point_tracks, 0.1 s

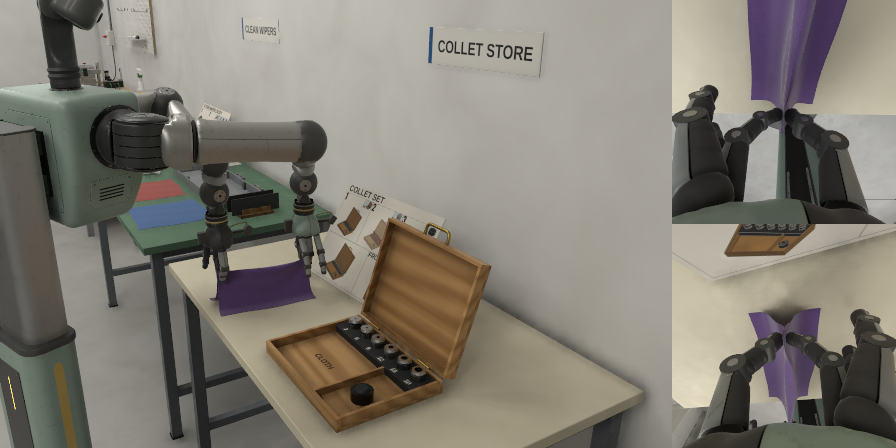R -89 105 1763, 0 94 34, 44 31 -85, 1, tips 0 -9 145, 23 80 144, 0 9 147, -23 80 144. L -310 139 1669, 1 94 34, 43 30 -85, 0, tips 0 9 145, 23 -79 145, 0 -9 147, -23 -87 141. Base. Camera 788, -1 -94 -34
0: (303.2, 220.2, 1.722)
1: (302.4, 258.5, 1.772)
2: (305.2, 261.0, 1.754)
3: (0.000, -0.009, 0.145)
4: (0.023, 0.080, 0.144)
5: (0.000, 0.009, 0.147)
6: (-0.023, 0.080, 0.144)
10: (216.9, 232.8, 1.628)
11: (221.4, 275.6, 1.660)
12: (219.4, 272.8, 1.677)
13: (0.000, 0.009, 0.145)
14: (0.023, -0.079, 0.145)
15: (0.000, -0.009, 0.147)
16: (-0.023, -0.087, 0.141)
base: (0.000, 0.000, 0.000)

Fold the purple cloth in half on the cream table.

0: (303.0, 205.5, 1.708)
1: (302.2, 244.6, 1.756)
2: (304.9, 247.0, 1.739)
3: (0.000, 0.004, 0.139)
4: (0.023, 0.079, 0.145)
5: (0.000, -0.010, 0.138)
6: (-0.023, 0.079, 0.145)
10: (216.3, 217.3, 1.614)
11: (220.7, 260.8, 1.646)
12: (218.7, 258.1, 1.663)
13: (0.000, -0.003, 0.140)
14: (0.023, -0.078, 0.145)
15: (0.000, 0.011, 0.138)
16: (-0.023, -0.088, 0.140)
